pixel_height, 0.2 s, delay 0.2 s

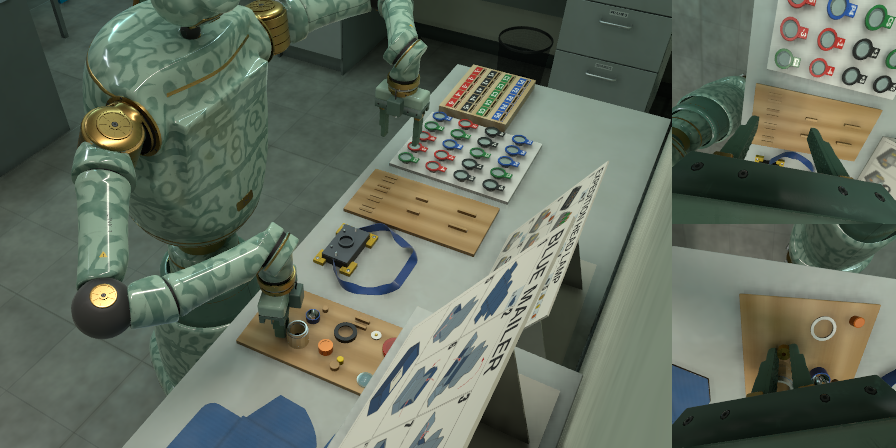R -120 1022 818, 0 100 0, 17 0 99, 17. L 131 897 1263, 0 100 0, 86 0 -50, 68. Base. Camera 1049, -1 68 73, 100 2 0

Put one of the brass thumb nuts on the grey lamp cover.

R280315057500500500492 B500500500
